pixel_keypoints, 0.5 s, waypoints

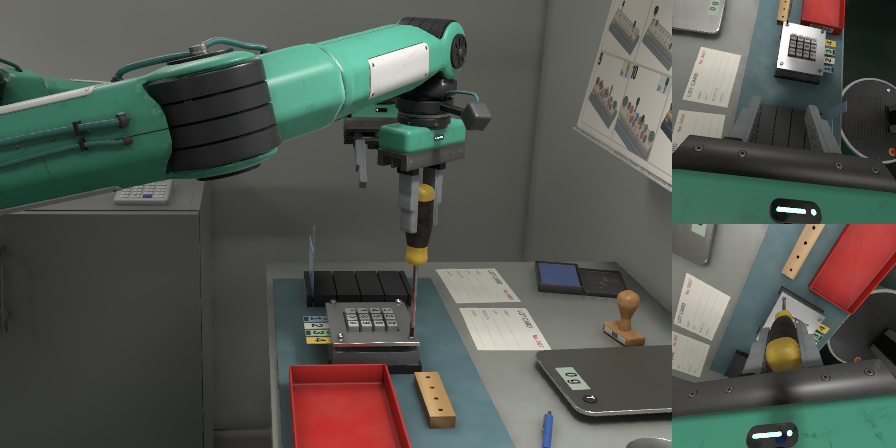R 103 -6 1136, -2 96 29, -71 19 -68, 29. L 72 -69 1388, 4 90 -44, -100 0 -9, 52. Base. Camera 559, 3 -95 -31

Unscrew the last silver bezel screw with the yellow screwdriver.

R586352500581487503584501499 L542331500 B500500500
